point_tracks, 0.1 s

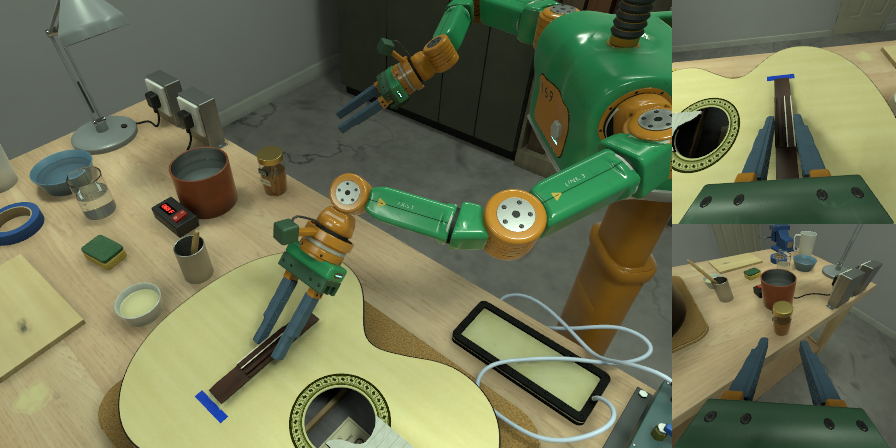R 16 -216 1022, -81 47 35, -7 -67 74, 46. L -88 161 673, -48 87 8, -72 -44 53, 27. Camera 700, -6 -73 -68
0: (391.9, 85.3, 0.980)
1: (343.9, 127.0, 0.998)
2: (341.3, 110.5, 1.047)
10: (312.3, 264.8, 0.664)
11: (259.3, 331.9, 0.685)
12: (281.9, 351.6, 0.660)

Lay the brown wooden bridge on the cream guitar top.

0: (391.9, 85.3, 0.980)
1: (344.0, 126.9, 0.998)
2: (341.3, 110.5, 1.047)
10: (312.3, 267.7, 0.667)
11: (265.9, 339.9, 0.682)
12: (275.4, 348.2, 0.671)
